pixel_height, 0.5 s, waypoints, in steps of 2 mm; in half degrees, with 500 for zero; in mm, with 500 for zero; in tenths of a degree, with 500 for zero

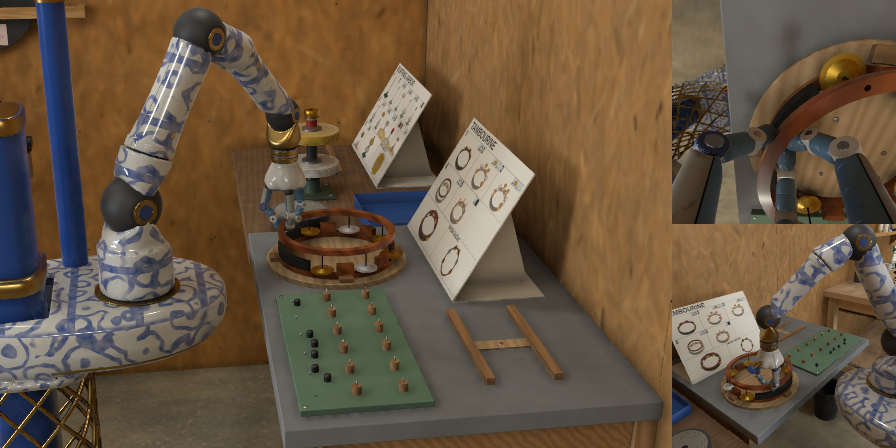R -105 786 2036, 2 100 -2, 96 -2 -28, 7, tips 0 -17 145, 6 6 142, -6 6 142. Base. Camera 1705, 0 36 93, 100 0 0

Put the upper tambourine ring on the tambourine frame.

R286231452500500500499t500523487i484484485m515484485 B500500500
